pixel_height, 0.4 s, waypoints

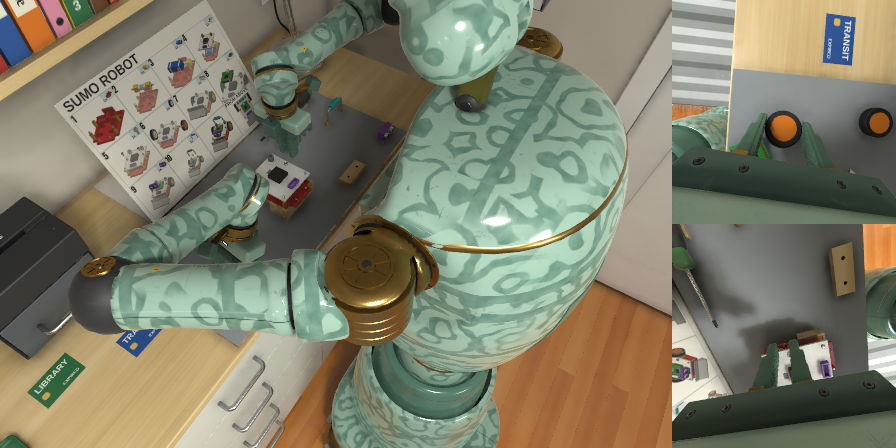R -98 797 763, 5 100 6, 82 -1 -57, 16. L -200 844 465, -23 92 -30, -76 2 65, 47. Base. Camera 897, 0 82 58, 100 -1 0

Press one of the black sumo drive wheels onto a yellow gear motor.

R294135104509449496500 L231241077541493467490 B500500500
